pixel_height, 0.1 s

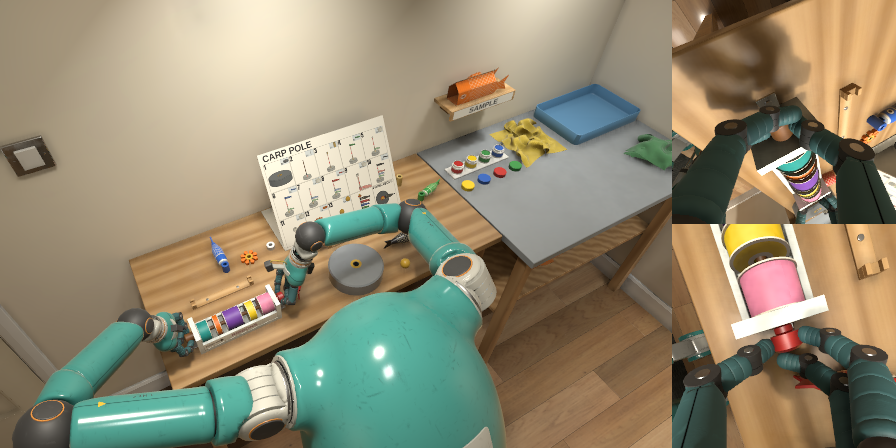R -138 1103 766, -34 94 -8, -25 0 97, 9, tips 0 -16 143, 12 20 145, -12 0 139. L -376 1101 642, 16 89 42, -16 -39 90, 1, tips 0 12 145, 12 7 141, -12 -19 145. Base. Camera 1151, 0 73 68, 100 0 0

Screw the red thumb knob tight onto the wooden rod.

R282294047485501492491t500522489i500477492m500499499 L185335047500500500499t500474485i500506496m500522493
